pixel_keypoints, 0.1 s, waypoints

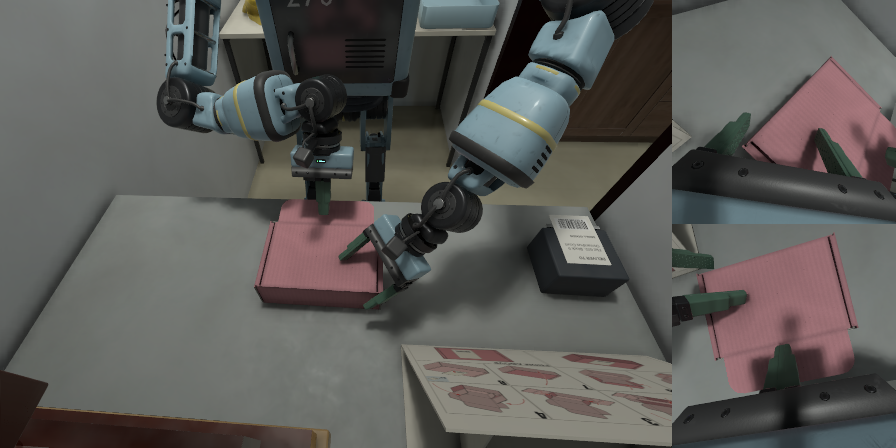R -24 -33 650, 0 86 51, -99 -6 9, 0. L 41 99 585, -63 59 50, -43 -81 39, 89. Base. Camera 1390, -4 -60 -80

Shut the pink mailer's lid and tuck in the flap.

R509374532514461523501460524 L569524506507541508536622504 B500500500
